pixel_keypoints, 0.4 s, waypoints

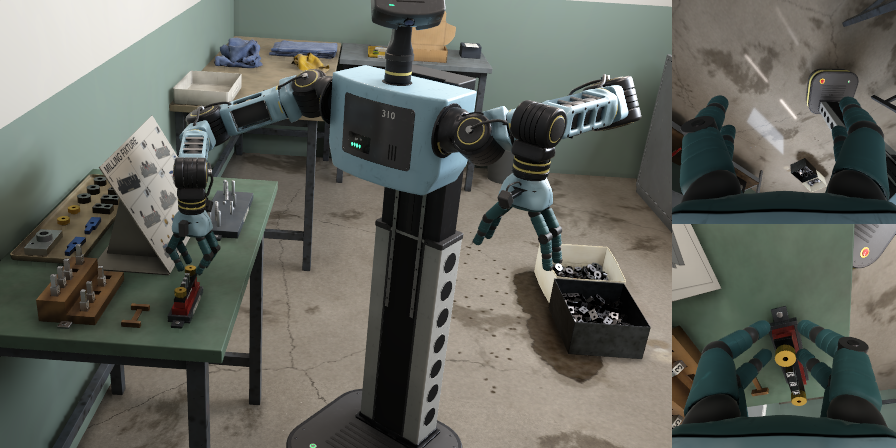R -323 90 1677, -5 91 42, 96 16 -23, 27, tips 19 -22 131, 19 22 131, -19 22 131, -19 -22 131. L 314 40 1279, -5 91 42, -76 -31 57, 112, tips 19 66 131, 19 -66 131, -19 -66 131, -19 66 131. Base. Camera 867, 5 -91 -41

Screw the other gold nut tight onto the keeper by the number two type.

R347487497342562487356555508t500505500i500495500m500495500r500506500 L690437500
